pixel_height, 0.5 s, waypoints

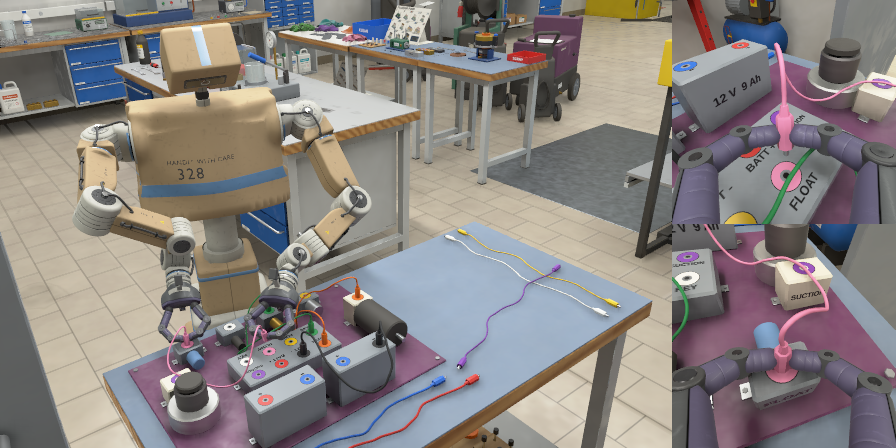R -387 857 1154, 23 49 -84, -96 -2 -27, 7, tips 0 -13 129, 0 11 130. L -194 816 1101, -24 31 -92, -97 0 25, 5, tips 0 12 129, 0 -10 131. Base. Camera 906, -2 44 90, 100 4 0

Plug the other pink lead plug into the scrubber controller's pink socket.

R185341048501500500493t500523483i500466470 L266339078465500509495t500477481i500535466 B500500500
